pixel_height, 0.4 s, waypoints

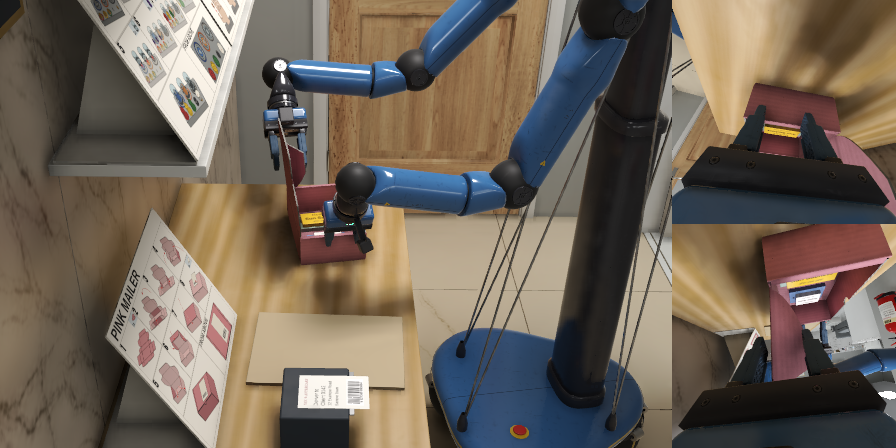R -94 916 1705, 14 62 -77, 98 0 18, 50. L 22 989 1516, -9 86 50, -98 0 -18, 50. Base. Camera 1061, 0 53 85, 100 -1 0

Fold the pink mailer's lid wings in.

R287164144500500500499 L341240062498500500499 B500500500
